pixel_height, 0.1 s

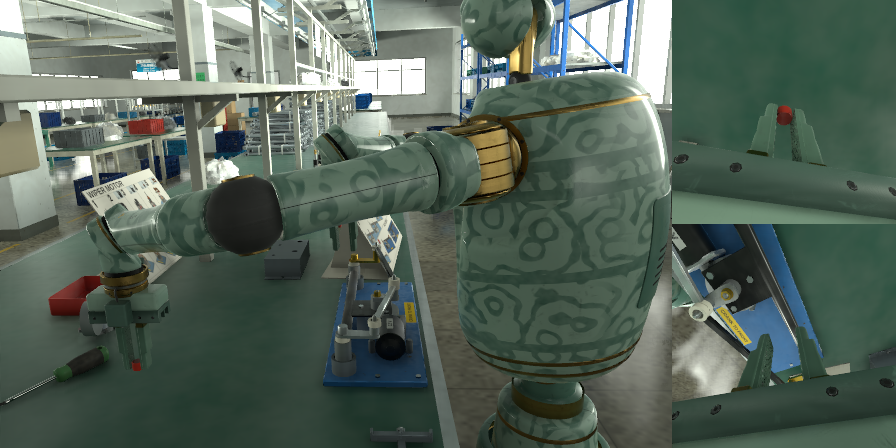R 6 317 1075, 5 99 13, -96 1 28, 27. L -334 406 767, 0 100 -1, 100 -1 -7, 17. Base. Camera 500, -1 25 97, 100 4 0

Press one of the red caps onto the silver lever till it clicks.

R344243183500500500500 L137358095500500500484 B498479517
